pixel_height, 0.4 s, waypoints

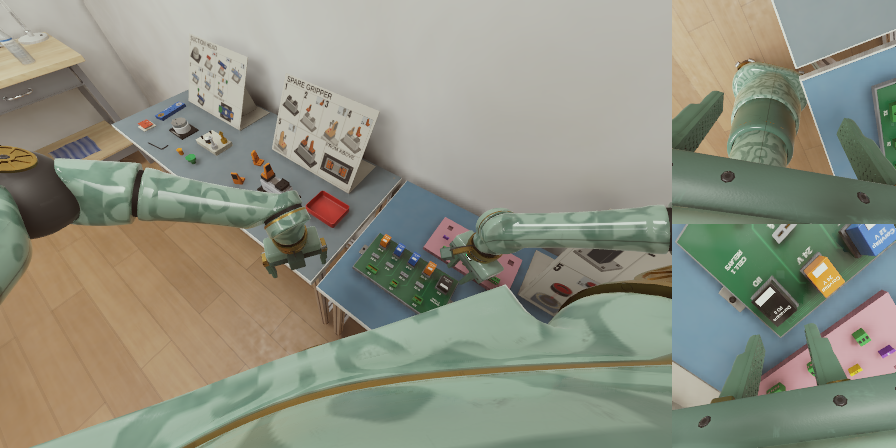R 329 610 257, 1 100 0, -37 0 93, 40. L -90 543 246, 0 100 0, 95 0 30, 110. Base. Camera 700, 0 83 56, 100 0 0

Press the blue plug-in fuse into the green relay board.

R467262091500584499484 L298264157
